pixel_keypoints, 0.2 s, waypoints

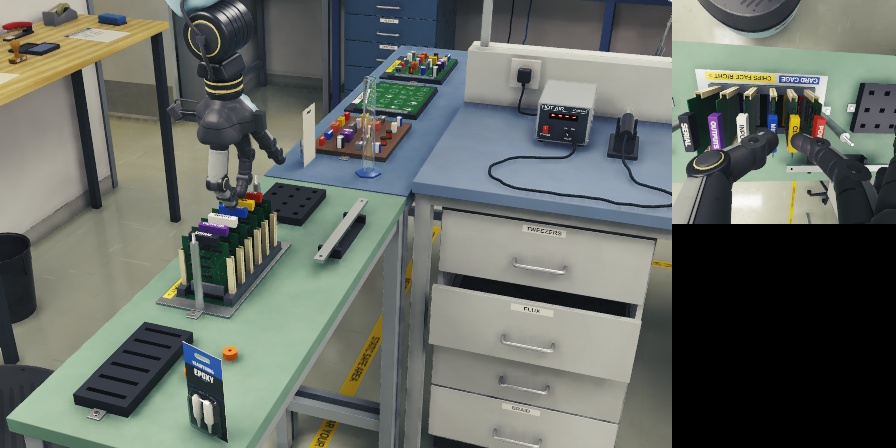R -169 -54 1371, 3 86 51, 33 -49 80, 13, tips 0 -19 175, 30 123 158, 0 18 177, -30 122 160. Camera 1470, 0 -89 -46

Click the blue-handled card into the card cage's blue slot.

R393363504395468502405451506t500492504i500500500m500501502r500500500
